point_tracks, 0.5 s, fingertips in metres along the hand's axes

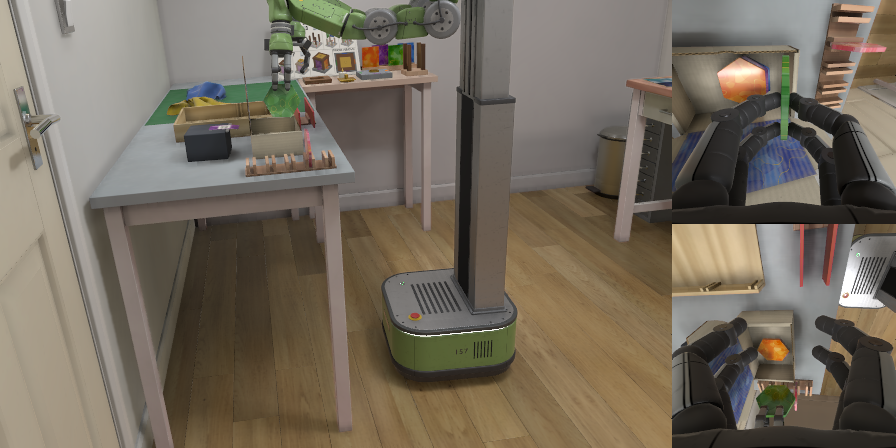R -153 -520 1961, -4 97 22, 99 2 11, 69, tips 18 -45 146, 18 40 147, -18 40 147, -18 -39 146. L -162 -407 1735, -1 99 11, 12 11 -99, 2, tips 18 9 146, 18 -8 146, -18 -8 146, -18 9 147. Base. Camera 1357, -6 -92 -38
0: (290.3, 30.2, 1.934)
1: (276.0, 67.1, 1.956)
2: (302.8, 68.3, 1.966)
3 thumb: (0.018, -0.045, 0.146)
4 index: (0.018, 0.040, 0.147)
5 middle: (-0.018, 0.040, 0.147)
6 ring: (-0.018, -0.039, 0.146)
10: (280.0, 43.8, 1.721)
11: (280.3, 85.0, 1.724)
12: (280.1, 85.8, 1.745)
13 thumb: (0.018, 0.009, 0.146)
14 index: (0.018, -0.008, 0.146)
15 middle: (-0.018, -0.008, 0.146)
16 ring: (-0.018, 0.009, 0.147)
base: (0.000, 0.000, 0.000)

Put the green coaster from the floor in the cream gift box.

0: (259.5, 25.3, 1.955)
1: (254.6, 61.7, 1.956)
2: (270.0, 61.1, 1.962)
3 thumb: (0.018, -0.027, 0.146)
4 index: (0.018, 0.018, 0.147)
5 middle: (-0.018, 0.018, 0.147)
6 ring: (-0.018, -0.017, 0.146)
10: (268.6, 67.5, 1.810)
11: (272.3, 104.1, 1.787)
12: (272.2, 106.1, 1.807)
13 thumb: (0.018, -0.010, 0.135)
14 index: (0.018, 0.019, 0.130)
15 middle: (-0.018, 0.021, 0.128)
16 ring: (-0.018, -0.020, 0.130)
